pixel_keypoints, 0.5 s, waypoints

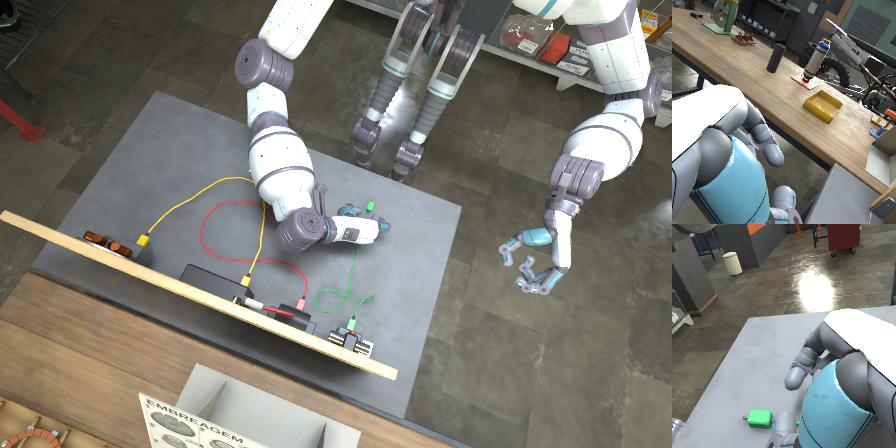R 84 -27 968, 23 -33 91, 90 43 -7, 14, tips 24 34 133, 26 82 135, 9 54 92. L 384 110 791, -78 52 35, -44 -85 27, 12, tips 24 -36 134, 26 -81 135, 8 -54 93. Camera 935, 8 -33 -94

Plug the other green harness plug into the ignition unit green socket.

R527496555527471549540480549t500500500i500500500m500500500 L724532500t500501499m500500501
